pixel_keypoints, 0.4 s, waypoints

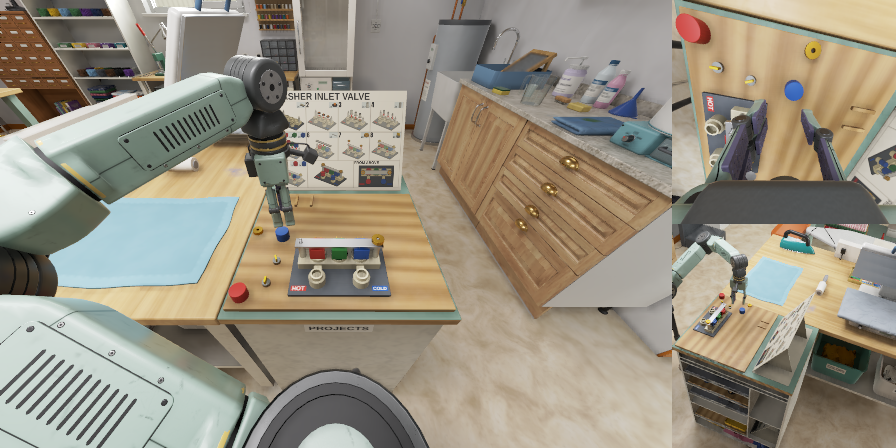R -118 -29 502, 0 73 68, -19 -67 72, 44. Base. Head 0 43. Camera 434, 0 -73 -68

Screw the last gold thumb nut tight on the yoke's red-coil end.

R413419577435493588417479546 B500500500 E500500
